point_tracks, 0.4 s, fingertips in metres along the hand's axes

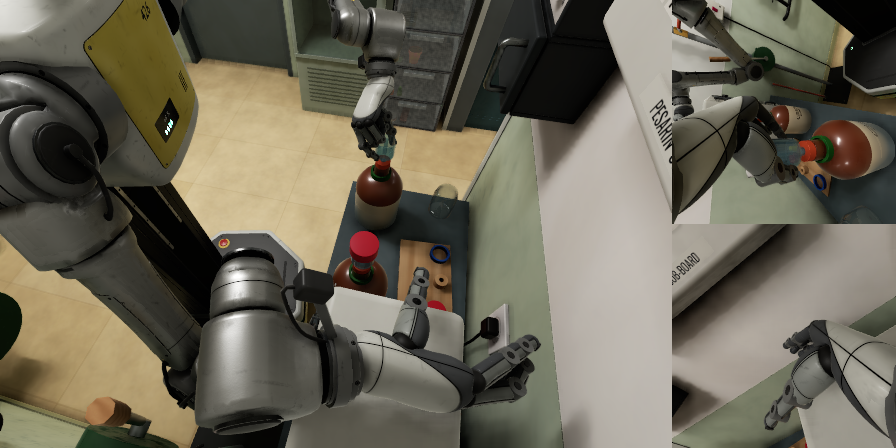R 143 91 348, 63 -39 67, 73 59 -35, 104, tips 9 -10 133, 25 112 135, 7 113 135, -11 113 131. L 106 -174 745, 45 72 54, 67 -67 33, 28, tips 13 -18 134, 16 -76 135, 7 -48 68, -12 -47 60. Base. Camera 1474, -2 -53 -85
0: (416.7, 390.6, 0.267)
1: (421.1, 271.4, 0.369)
2: (522.8, 350.1, 0.326)
3 thumb: (0.009, -0.010, 0.133)
4 index: (0.025, 0.112, 0.135)
5 middle: (0.007, 0.113, 0.135)
6 ring: (-0.011, 0.113, 0.131)
10: (359.8, 99.2, 0.681)
11: (387.6, 141.2, 0.753)
12: (374.5, 153.6, 0.738)
13 thumb: (0.013, -0.018, 0.134)
14 index: (0.016, -0.076, 0.135)
15 middle: (0.007, -0.048, 0.068)
16 ring: (-0.012, -0.047, 0.060)
base: (0.000, 0.000, 0.000)

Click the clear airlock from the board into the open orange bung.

0: (416.7, 390.5, 0.268)
1: (421.1, 271.4, 0.370)
2: (522.8, 350.0, 0.326)
10: (360.2, 95.4, 0.673)
11: (389.3, 137.2, 0.747)
12: (374.0, 151.7, 0.728)
13 thumb: (0.013, -0.014, 0.134)
14 index: (0.016, -0.085, 0.135)
15 middle: (0.007, -0.047, 0.073)
16 ring: (-0.011, -0.045, 0.065)
